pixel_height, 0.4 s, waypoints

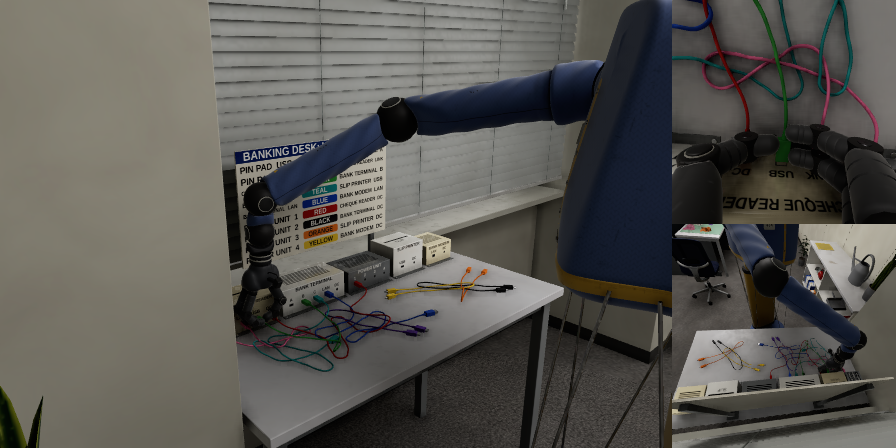R -221 691 1338, -4 100 -1, -75 -4 -66, 8, tips 0 -17 158, 15 11 159, -15 16 160. Camera 721, -1 29 96, 100 2 0

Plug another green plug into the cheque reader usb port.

R260321025500500499492t500514492i500490495m500488494
